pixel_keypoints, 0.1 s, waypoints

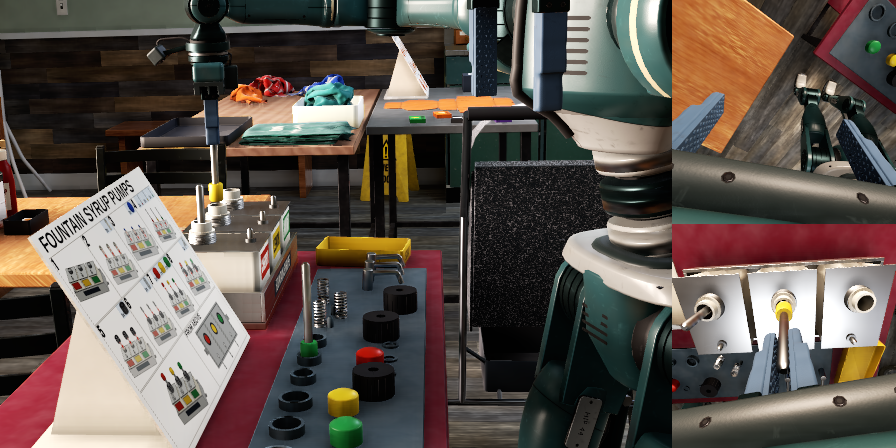R -200 -142 1683, 3 97 23, -8 -23 97, 11. L 144 -110 840, 3 97 23, -26 -21 94, 110. Base. Camera 499, -3 -97 -23

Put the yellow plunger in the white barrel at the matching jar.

R373264501378376504377373498 L677105499 B500500500
